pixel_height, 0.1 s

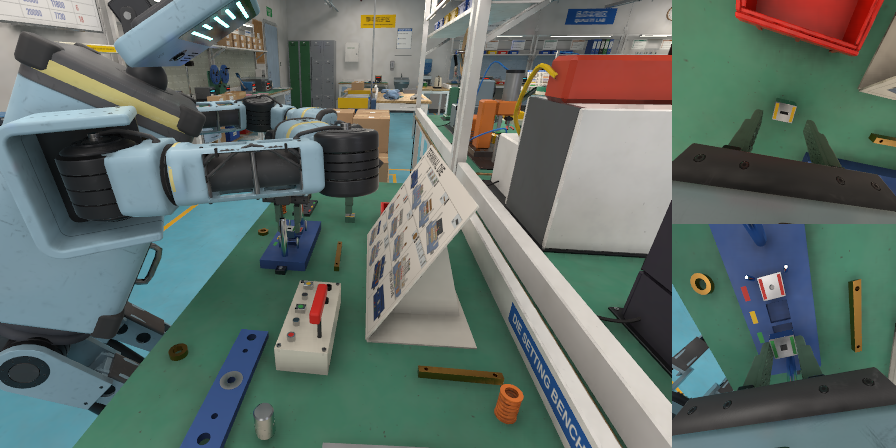R -117 374 795, 0 100 1, 99 0 -12, 32. L 42 397 1003, 0 100 -1, -9 -1 -100, 58. Base. Camera 449, 0 42 91, 100 0 0

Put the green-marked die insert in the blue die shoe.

R289228071500500500488 L348205052 B500500500
